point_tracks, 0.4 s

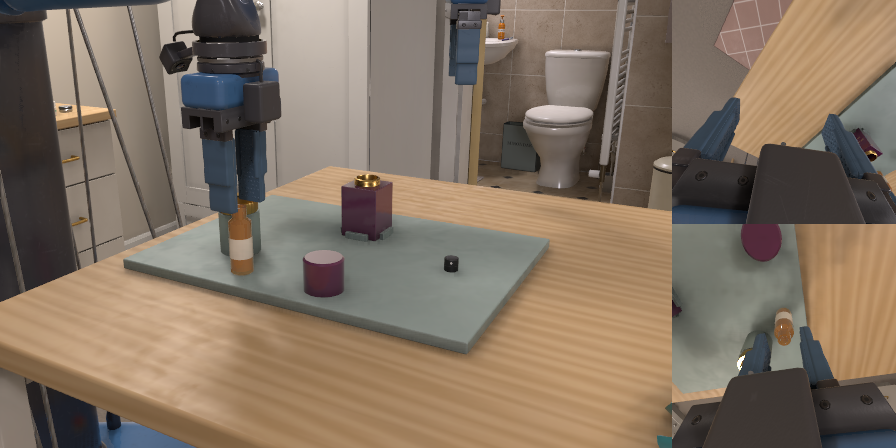R -99 -30 691, 1 95 32, -51 28 -82, 35. L 181 -218 975, 1 95 32, -7 32 -95, 94. Camera 1089, -1 -95 -32
0: (230.4, 72.9, 0.653)
1: (253.4, 186.9, 0.714)
2: (219.4, 200.2, 0.669)
10: (465.7, -18.3, 0.937)
11: (465.5, 75.2, 0.921)
12: (457.4, 66.7, 1.029)

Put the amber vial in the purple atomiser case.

0: (231.2, 81.8, 0.655)
1: (254.2, 194.5, 0.717)
2: (220.4, 208.4, 0.671)
